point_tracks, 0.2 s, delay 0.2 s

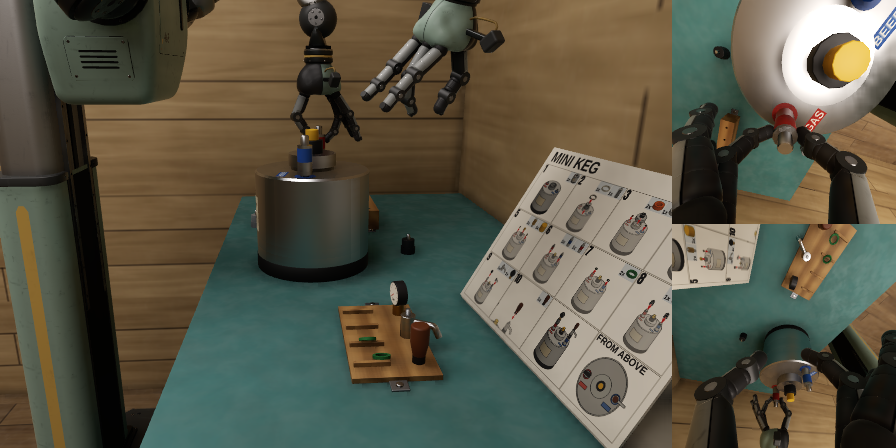R 136 -178 791, -19 84 50, -81 16 -57, 39, tips 0 -29 145, 23 102 129, 0 27 147, -23 100 131. L -36 -190 1138, 0 96 28, -94 9 -32, 21, tips 0 21 144, 23 -80 144, 0 -18 146, -23 -87 141. Base. Camera 388, 0 -96 -28
0: (450.4, 19.8, 0.731)
1: (440.1, 102.7, 0.808)
2: (412.0, 103.9, 0.775)
3: (0.000, -0.029, 0.145)
4: (0.023, 0.102, 0.129)
5: (0.000, 0.027, 0.147)
6: (-0.023, 0.100, 0.131)
10: (317.6, 76.1, 1.105)
11: (308.8, 134.6, 1.132)
12: (327.1, 133.9, 1.145)
13: (0.000, 0.021, 0.144)
14: (0.023, -0.080, 0.144)
15: (0.000, -0.018, 0.146)
16: (-0.023, -0.087, 0.141)
base: (0.000, 0.000, 0.000)

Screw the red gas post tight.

0: (450.5, 20.1, 0.730)
1: (440.1, 103.0, 0.807)
2: (412.1, 104.2, 0.774)
4: (0.023, 0.102, 0.130)
6: (-0.023, 0.103, 0.128)
10: (317.8, 75.9, 1.104)
11: (308.4, 134.4, 1.131)
12: (328.7, 133.8, 1.142)
13: (0.000, 0.023, 0.145)
14: (0.023, -0.079, 0.145)
15: (0.000, -0.020, 0.146)
